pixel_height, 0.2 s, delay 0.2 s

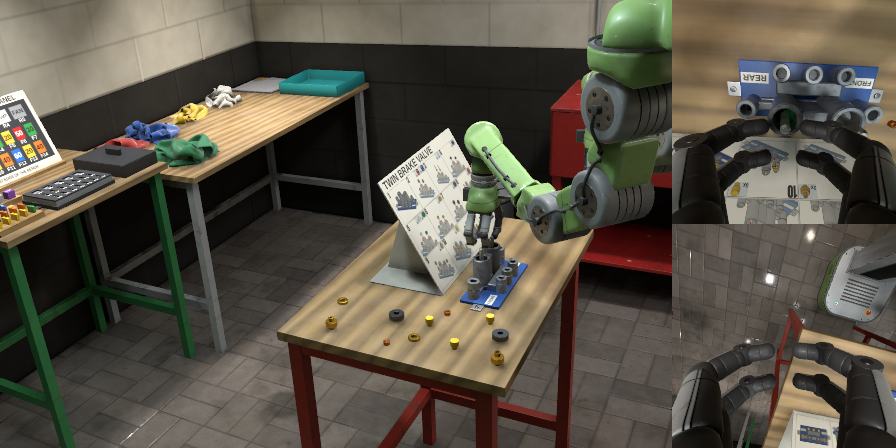R 618 755 1830, 0 100 0, -23 0 -97, 16, tips 19 -16 131, 18 16 131, -18 16 131, -18 -17 131. L 284 796 1591, 0 100 0, -47 0 -88, 29, tips 18 22 130, 18 -22 130, -18 -21 130, -18 21 130. Base. Camera 882, -4 41 91, 100 9 0

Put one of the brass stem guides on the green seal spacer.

R594178127t500500500i500500500m500501500r500500500 L479227133500514498501t500500500i500499500m500498500r500502501 B500500500
